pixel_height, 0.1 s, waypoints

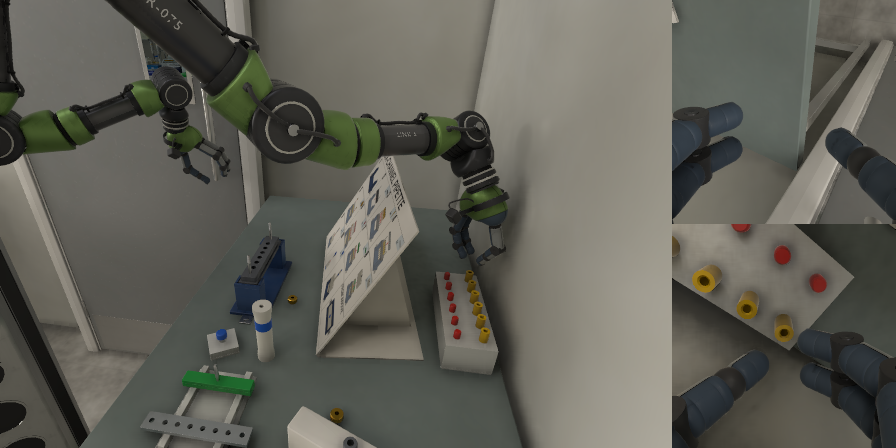R 285 409 640, 6 99 8, -55 -3 83, 18, tips 0 -18 145, 12 17 147, -12 17 147. L -316 367 947, 51 85 15, -85 48 20, 50, tips 0 34 146, 12 -33 147, -12 -33 147. Base. Camera 533, 1 47 88, 100 -2 0

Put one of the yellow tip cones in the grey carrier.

R472261107500499499501t500500500i500500500m500500500 L213173167500500500501t500500500i500500500m500500500 B500500500
